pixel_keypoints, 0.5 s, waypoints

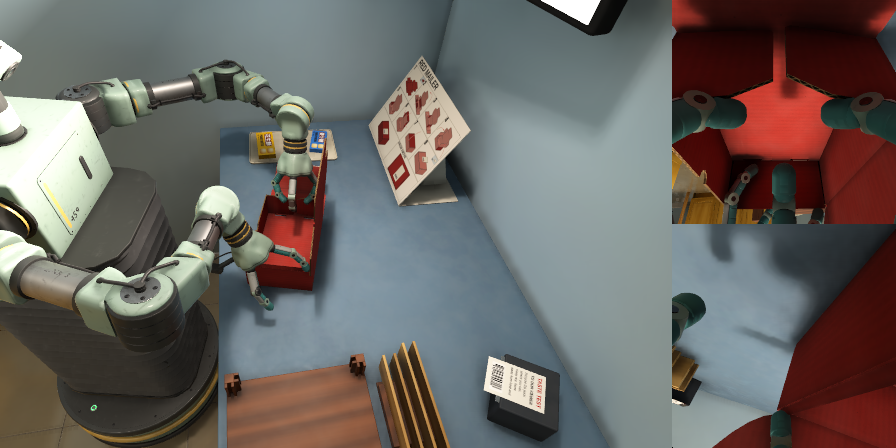R -136 135 963, 45 70 55, 23 -69 69, 121, tips 0 -66 148, 57 34 147, -64 34 146. L -112 -53 1114, -5 90 44, 88 -17 45, 54, tips 0 35 137, 31 -18 136, -30 -17 136. Base. Camera 870, 5 -67 -74

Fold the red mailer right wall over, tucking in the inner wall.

R416535497435616511451554495t500501500i496496501m511497502 L458410510471469510444475507t500501500i505506501m500499500 B500500500
